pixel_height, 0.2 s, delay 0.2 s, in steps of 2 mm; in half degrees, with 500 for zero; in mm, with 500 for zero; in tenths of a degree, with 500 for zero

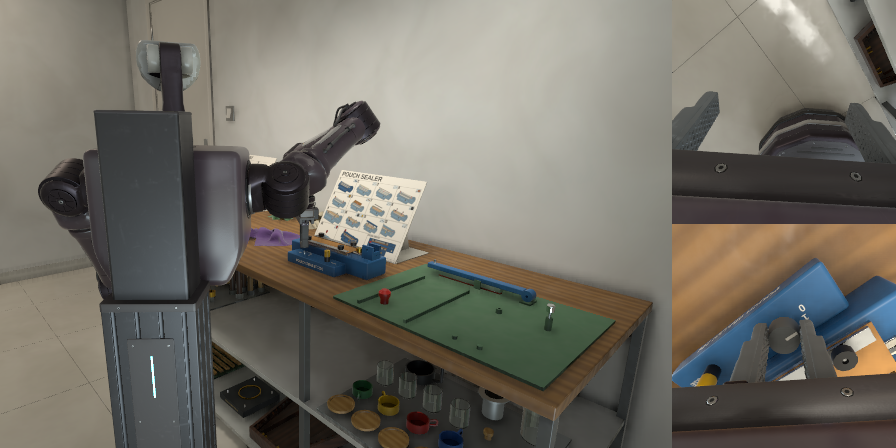R -97 400 1404, 0 100 0, -22 0 97, 26. L -545 589 1419, 0 100 0, 100 0 6, 110. Base. Camera 1237, 0 23 97, 100 -2 0

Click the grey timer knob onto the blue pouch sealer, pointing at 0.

R303241418499502499474 L171291324
